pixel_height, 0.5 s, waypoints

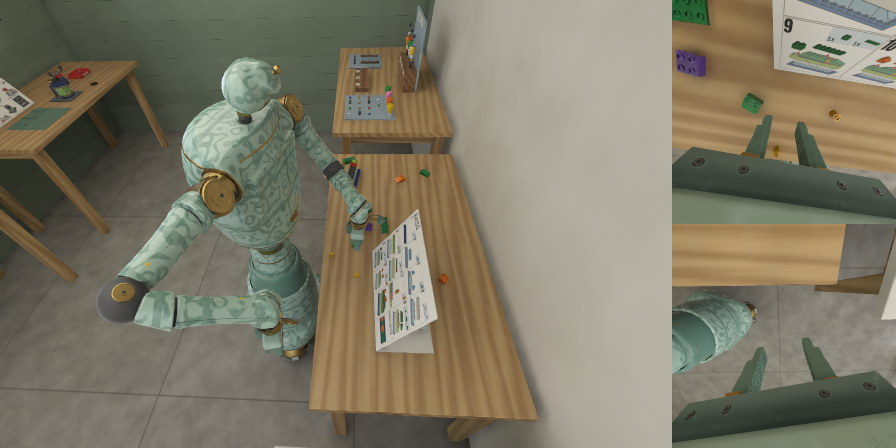R -195 909 355, 0 100 -1, 17 -1 -99, 50. L 55 1000 785, -1 100 0, -12 0 -99, 33. Base. Camera 1087, -2 74 67, 100 3 0

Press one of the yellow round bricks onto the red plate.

R278341178500501500500 L356269048499538500500 B500500500
